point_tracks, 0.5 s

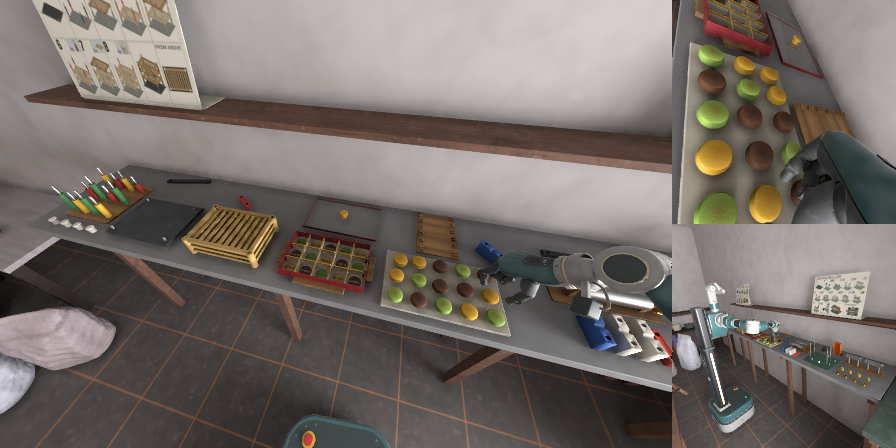R 382 156 534, 0 71 71, -61 -56 56, 28, tips 15 17 124, 15 76 126, 6 44 75, -10 40 66, -22 39 60. Base. Head 9 46. Camera 542, 0 -70 -72
0: (526.5, 259.0, 0.449)
1: (506.7, 296.5, 0.521)
2: (486.4, 281.9, 0.548)
3: (0.015, 0.017, 0.124)
4: (0.015, 0.076, 0.126)
5: (0.006, 0.044, 0.075)
6: (-0.010, 0.040, 0.066)
7: (-0.022, 0.039, 0.060)
base: (0.000, 0.000, 0.000)
head: (0.149, 0.798)

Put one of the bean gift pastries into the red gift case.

0: (522.3, 262.1, 0.457)
1: (503.6, 298.6, 0.529)
2: (483.4, 284.0, 0.556)
5: (0.006, 0.043, 0.075)
7: (-0.021, 0.039, 0.060)
